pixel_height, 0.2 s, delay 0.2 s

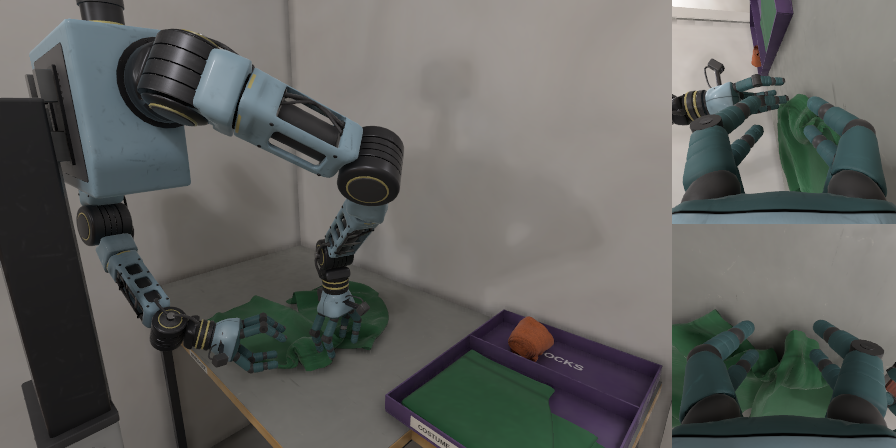R -10 507 787, 0 100 0, -68 0 -74, 60, tips 18 -38 131, 19 38 131, -19 38 131, -19 -38 131. L -143 478 731, 92 33 19, -33 94 -5, 47, tips 18 32 131, 19 -32 131, -19 -32 131, -19 32 131. Base. Camera 574, -1 27 96, 100 3 0

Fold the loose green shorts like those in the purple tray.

R341337070500510500471t500515498i500479497m500478497r500521497 L274340103488497512490t500495500i500503500m500504500r500496500 B500500500
